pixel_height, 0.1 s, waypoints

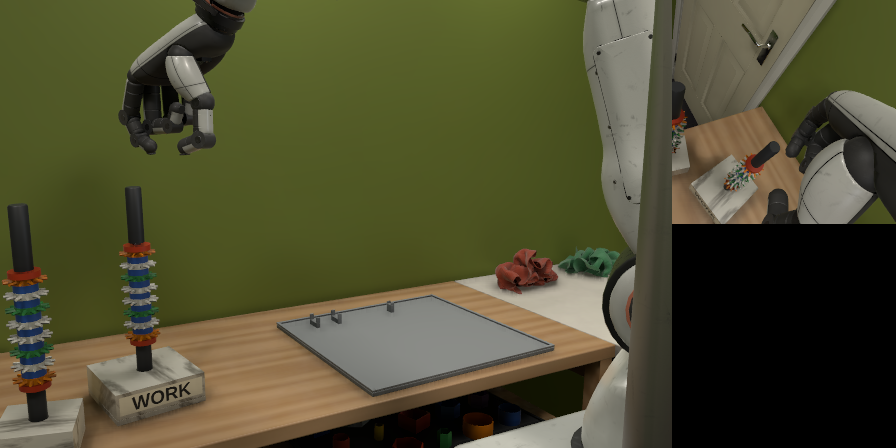R -232 78 926, -1 100 -2, -85 0 53, 27, tips 23 32 155, 23 101 157, 8 62 105, -14 57 94, -30 55 84. Base. Camera 448, 0 19 98, 100 1 0

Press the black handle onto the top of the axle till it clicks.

done
